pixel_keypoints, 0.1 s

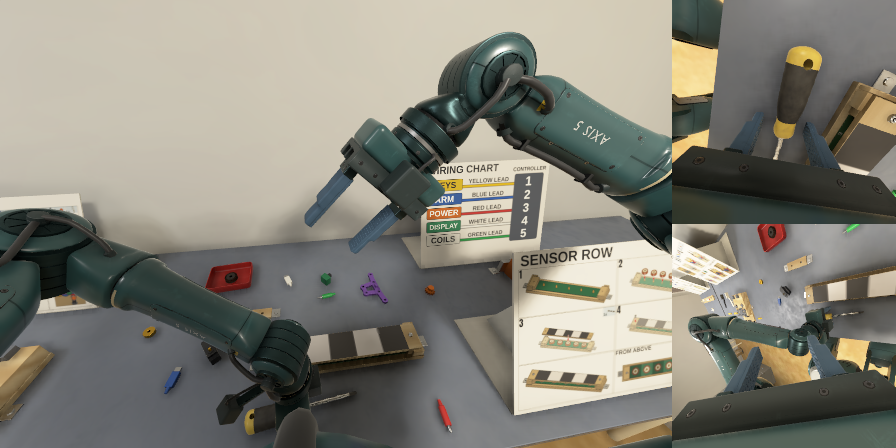R 1 7 283, -65 68 35, 75 48 45, 64. L -70 337 408, 0 82 57, -25 -55 80, 56. Base. Head -8 34. Camera 523, 0 -83 -56

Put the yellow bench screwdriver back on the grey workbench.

R572396501474482500523529500 L454731500459737505464817494 B500500500 E500500
